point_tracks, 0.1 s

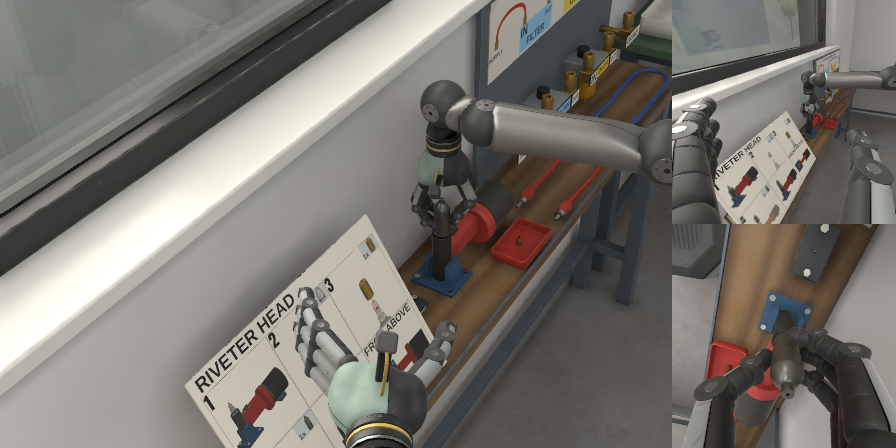R 191 -13 1561, 7 78 62, -98 -7 19, 24, tips 0 -19 145, 23 12 144, 0 22 147, -23 12 144. L 40 104 896, 1 -57 82, 99 12 7, 126, tips 0 76 145, 23 -74 147, 0 -74 147, -23 -74 147. Base. Camera 1127, -8 -78 -62
0: (442.5, 160.3, 1.486)
1: (454.4, 216.4, 1.557)
2: (429.8, 214.8, 1.565)
3: (0.000, -0.019, 0.145)
4: (0.023, 0.012, 0.144)
5: (0.000, 0.022, 0.147)
6: (-0.023, 0.012, 0.144)
10: (377.0, 411.8, 0.797)
11: (443.8, 332.3, 0.901)
12: (303.3, 316.2, 0.891)
13: (0.000, 0.076, 0.145)
14: (0.023, -0.074, 0.147)
15: (0.000, -0.074, 0.147)
16: (-0.023, -0.074, 0.147)
base: (0.000, 0.000, 0.000)

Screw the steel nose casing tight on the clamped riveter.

0: (441.5, 160.0, 1.486)
1: (447.9, 217.9, 1.554)
2: (434.6, 212.5, 1.569)
3: (0.000, -0.004, 0.139)
4: (0.023, 0.010, 0.143)
5: (0.000, 0.007, 0.142)
6: (-0.023, 0.010, 0.143)
10: (376.6, 411.4, 0.798)
11: (443.5, 332.1, 0.901)
12: (303.0, 315.8, 0.891)
